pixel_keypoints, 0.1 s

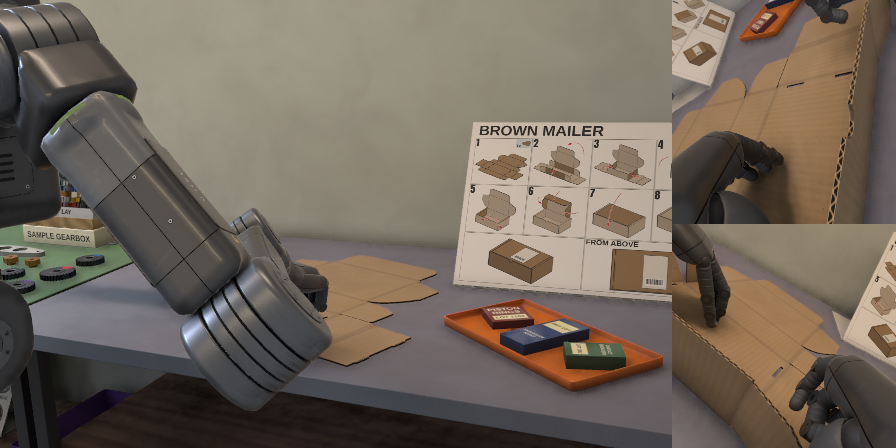R -69 144 1141, 0 86 50, 48 -44 76, 29, tips 16 17 107, 16 77 108, 6 44 74, -10 40 66, -21 39 59. L -175 124 1329, 8 97 22, -99 6 11, 96, tips 15 13 123, 21 -106 124, 4 -108 125, -13 -107 122, -28 -104 102. Base. Camera 427, -4 -97 -22

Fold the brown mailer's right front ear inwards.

R449544502443664503459639500t501500500i500500499m500500500r500500500l500500501 L385514502357621501426618501t501499501i500500500m500497500r500500500l500500500
